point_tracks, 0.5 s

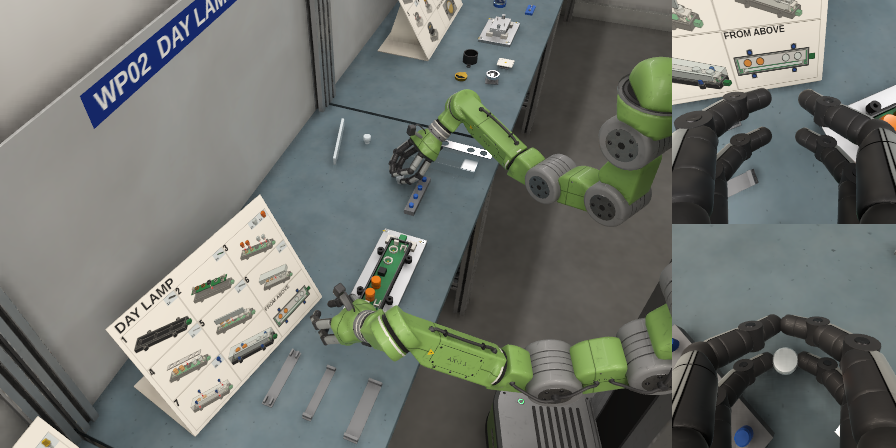R 170 -138 1659, -65 68 35, -36 -68 65, 0, tips 18 -8 143, 18 5 142, -18 18 146, -18 -16 146. L -14 194 1257, -47 2 88, 76 -51 41, 21, tips 18 19 147, 18 -18 147, -18 -18 146, -18 18 147. Base. Camera 1172, -5 -68 -74
0: (427.0, 141.7, 1.617)
1: (398.0, 175.3, 1.653)
2: (394.9, 170.8, 1.665)
3: (0.018, -0.008, 0.143)
4: (0.018, 0.005, 0.142)
5: (-0.018, 0.018, 0.146)
6: (-0.018, -0.016, 0.146)
10: (357.0, 322.7, 1.151)
11: (335.8, 310.0, 1.266)
12: (321.1, 321.0, 1.249)
13: (0.018, 0.019, 0.147)
14: (0.018, -0.018, 0.147)
15: (-0.018, -0.018, 0.146)
16: (-0.018, 0.018, 0.147)
base: (0.000, 0.000, 0.000)

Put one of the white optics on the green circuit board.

0: (427.4, 130.6, 1.580)
1: (398.0, 165.4, 1.615)
2: (394.8, 160.9, 1.628)
3: (0.018, -0.007, 0.143)
4: (0.018, 0.003, 0.141)
5: (-0.018, 0.003, 0.141)
6: (-0.018, -0.001, 0.140)
10: (357.0, 322.7, 1.151)
11: (335.9, 310.0, 1.266)
12: (321.0, 321.2, 1.249)
13: (0.018, 0.019, 0.146)
15: (-0.018, -0.019, 0.147)
16: (-0.018, 0.019, 0.146)
